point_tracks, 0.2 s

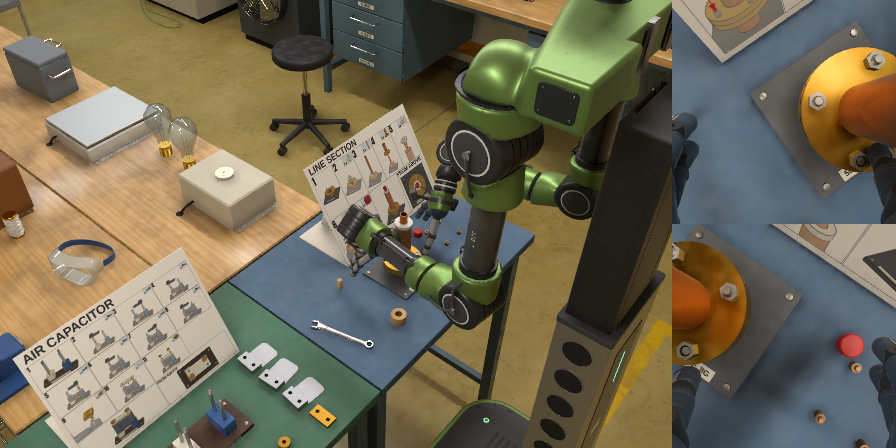R 241 25 1844, -27 72 64, 4 -66 75, 126, tips 0 -75 146, 12 74 146, -12 74 147. L 117 108 1758, -1 51 86, 99 -12 8, 126, tips 0 75 145, 12 -74 147, -12 -74 146. Base. Camera 2200, -4 -75 -66
0: (439.6, 199.7, 1.767)
1: (424.8, 250.5, 1.789)
2: (421.7, 214.7, 1.898)
3: (0.000, -0.075, 0.146)
4: (0.012, 0.074, 0.146)
5: (-0.012, 0.074, 0.147)
10: (383.1, 241.8, 1.655)
11: (407.5, 260.9, 1.763)
12: (352.4, 267.7, 1.752)
13: (0.000, 0.075, 0.145)
14: (0.012, -0.074, 0.147)
15: (-0.012, -0.074, 0.146)
base: (0.000, 0.000, 0.000)

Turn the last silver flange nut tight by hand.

0: (435.5, 197.7, 1.776)
1: (421.0, 248.2, 1.799)
2: (418.1, 212.8, 1.908)
3: (0.000, -0.076, 0.145)
5: (-0.012, 0.074, 0.146)
10: (379.6, 244.2, 1.650)
11: (403.7, 263.2, 1.759)
12: (349.7, 270.0, 1.748)
13: (0.000, 0.075, 0.146)
14: (0.012, -0.073, 0.146)
